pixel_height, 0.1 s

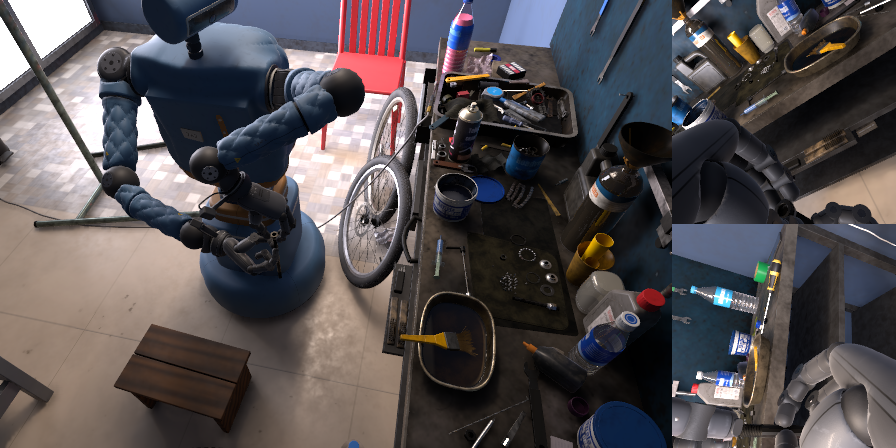R -135 792 594, 95 -22 23, 31 43 -85, 0, tips 17 36 108, 24 52 109, 6 45 63, -14 43 56. L -142 737 592, 0 100 0, -100 0 0, 13, tips 16 -32 123, 25 -61 124, 6 -62 123, -14 -43 56. Camera 876, 0 76 65, 100 0 0

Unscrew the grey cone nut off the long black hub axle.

R278247085500500500500t505515494i499481482m500500500r500500500 L272233140500553500506t500504500i500496500m500496500r500500500
